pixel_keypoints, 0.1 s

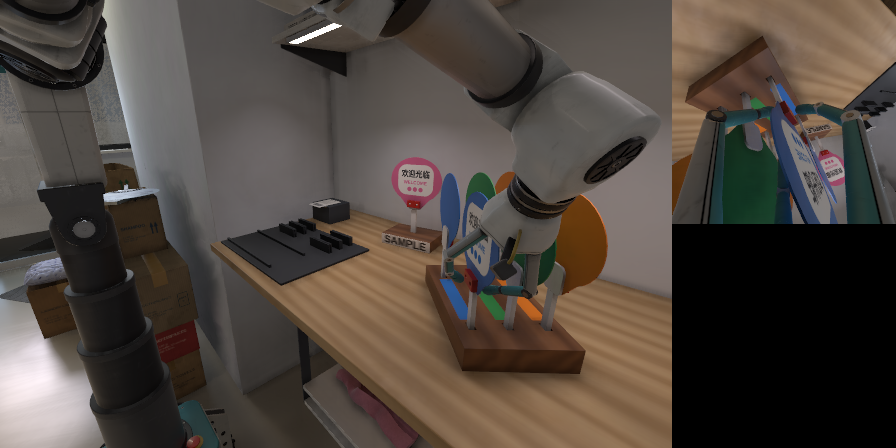R 232 88 508, 7 57 82, -47 -70 53, 31, tips 0 -21 198, 23 14 199, -17 8 199. Base. Camera 1209, -4 -95 -31

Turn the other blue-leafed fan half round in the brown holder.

R664477512654576476628540494t500499501i498498501m498502501
